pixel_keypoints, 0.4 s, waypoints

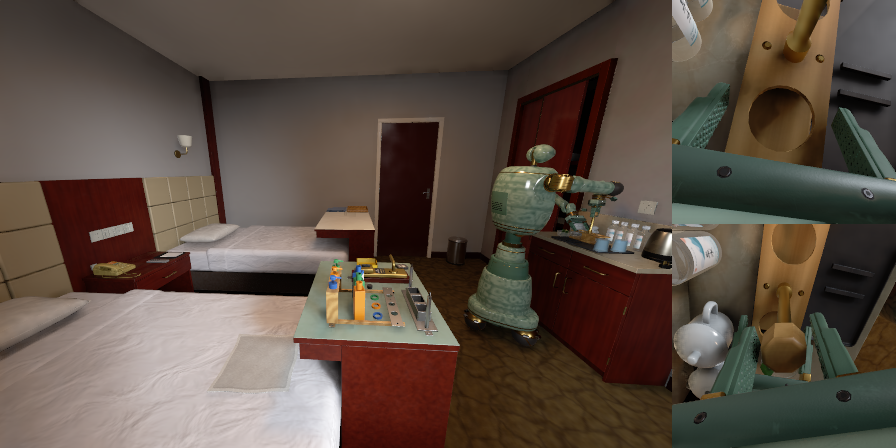R 1927 -64 1671, 1 97 23, -94 9 -34, 46. L 1933 45 1762, -4 85 -52, -100 -1 6, 92. Base. Camera 1342, -1 -97 -23

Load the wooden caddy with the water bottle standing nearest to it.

R759453492759476492755477490 L732477514734495508747495513 B500500500
